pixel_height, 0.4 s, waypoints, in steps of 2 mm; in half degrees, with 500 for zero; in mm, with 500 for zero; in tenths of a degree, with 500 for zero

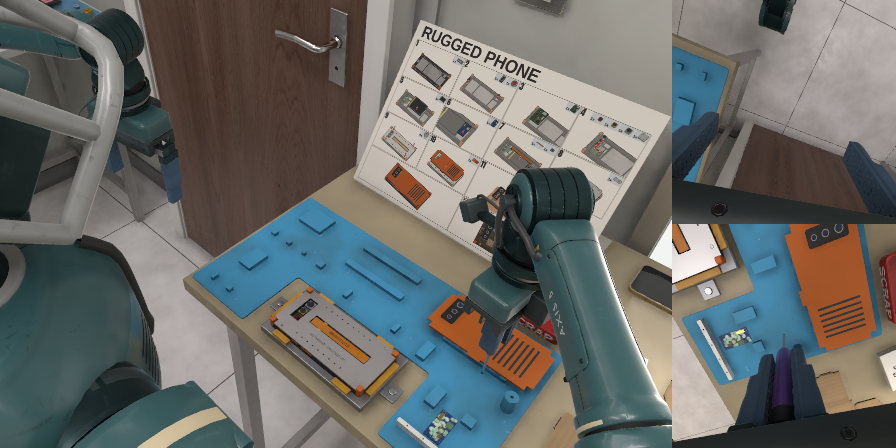R 203 534 390, 0 100 1, 75 0 66, 14. L -263 513 644, -1 100 1, -84 -1 54, 110. Base. Camera 1495, 2 68 73, 100 -3 0

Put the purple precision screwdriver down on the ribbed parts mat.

R528356477499486500486 L143177491 B500500500
